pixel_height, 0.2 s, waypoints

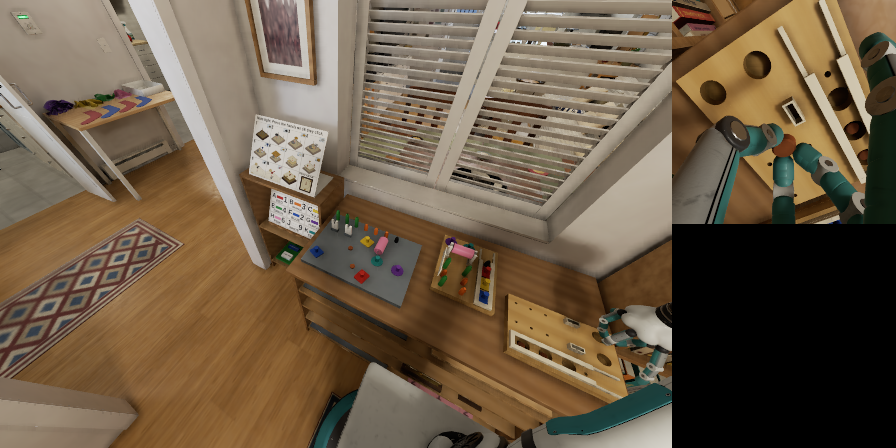R 773 676 197, -1 100 0, -92 -1 40, 14, tips 0 -15 146, 89 -29 145, 9 13 146, -9 12 146, -100 -32 140. Base. Head 29 46. Camera 817, 0 72 69, 100 0 0

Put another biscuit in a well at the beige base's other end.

R622350109500501499486t500505497i501500499m497496498r503496498l500500500 B500500500
